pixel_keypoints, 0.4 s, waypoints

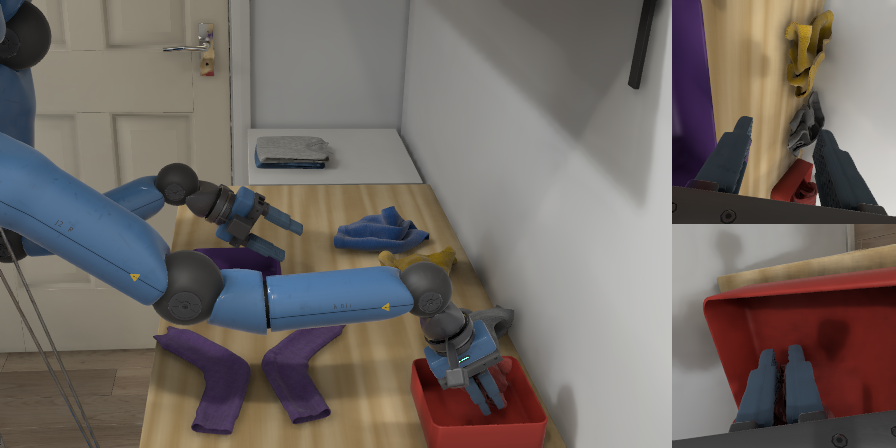R 226 261 1240, 47 77 43, -87 47 12, 11. L -89 31 1535, 85 45 28, 53 -74 -41, 54. Base. Camera 1590, 3 -90 -43

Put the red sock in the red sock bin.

R622698510669771509653784509 L393479500 B500500500
